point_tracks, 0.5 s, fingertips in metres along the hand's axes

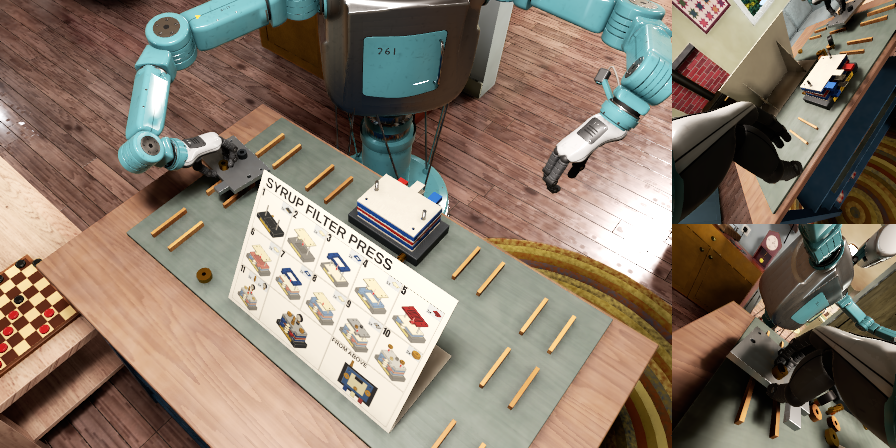R -261 -131 1286, 24 44 86, 74 -66 13, 27, tips 15 25 124, 25 67 125, 6 67 125. L 425 -87 1063, 3 61 79, 87 -41 28, 34, tips 15 -22 124, 21 -71 125, 4 -71 125. Base. Camera 1012, -3 -61 -79
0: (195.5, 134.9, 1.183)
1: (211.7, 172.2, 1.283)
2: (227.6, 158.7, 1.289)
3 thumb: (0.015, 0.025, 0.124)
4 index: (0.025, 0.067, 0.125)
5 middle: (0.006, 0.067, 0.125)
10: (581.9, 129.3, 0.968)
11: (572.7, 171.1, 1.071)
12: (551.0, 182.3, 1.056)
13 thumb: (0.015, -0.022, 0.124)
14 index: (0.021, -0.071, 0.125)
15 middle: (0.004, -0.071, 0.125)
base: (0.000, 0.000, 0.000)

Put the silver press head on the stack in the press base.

0: (226.3, 102.1, 1.140)
1: (244.5, 143.5, 1.237)
2: (258.1, 137.9, 1.233)
3 thumb: (0.017, 0.044, 0.118)
4 index: (0.022, 0.058, 0.122)
5 middle: (0.006, 0.057, 0.121)
10: (581.9, 129.1, 0.968)
11: (572.7, 170.9, 1.071)
12: (551.0, 182.1, 1.056)
